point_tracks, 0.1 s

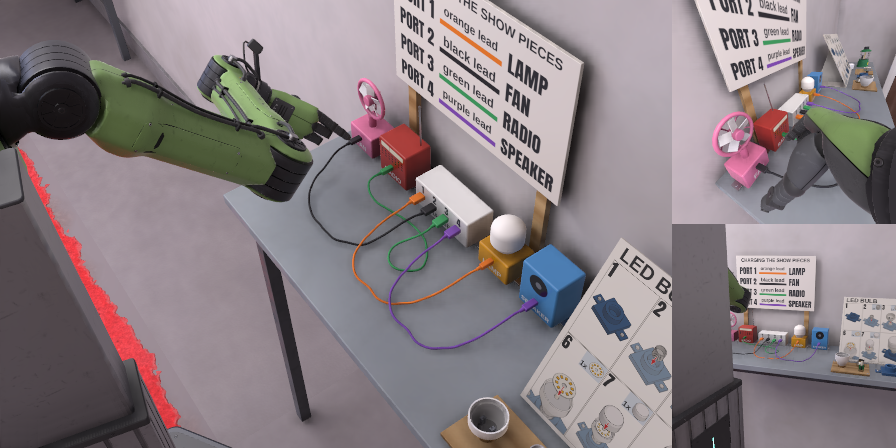R -20 -187 1555, 51 17 85, 73 45 -52, 62, tips 16 -7 124, 15 97 126, 6 44 75, -10 40 66. Base. Camera 1127, -8 -67 -74
0: (289.0, 105.7, 1.453)
1: (308.7, 115.9, 1.576)
2: (340.1, 132.7, 1.533)
3: (0.016, -0.007, 0.124)
4: (0.015, 0.097, 0.126)
5: (0.006, 0.044, 0.075)
6: (-0.010, 0.040, 0.066)
base: (0.000, 0.000, 0.000)

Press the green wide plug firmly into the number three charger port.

0: (294.6, 105.3, 1.465)
1: (317.0, 117.1, 1.583)
2: (341.8, 131.0, 1.549)
3: (0.015, 0.007, 0.124)
4: (0.015, 0.090, 0.125)
5: (0.006, 0.044, 0.074)
